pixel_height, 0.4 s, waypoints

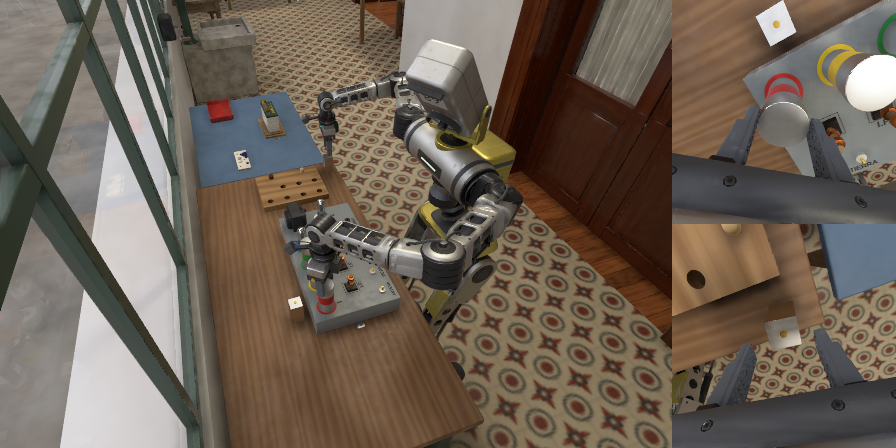R -50 911 1431, 0 100 0, -20 0 98, 59. L -45 859 676, 0 100 0, 36 0 93, 49. Base. Camera 1020, -1 69 73, 100 2 0

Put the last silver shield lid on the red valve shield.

R327147109 L324287145500500500490 B500500500
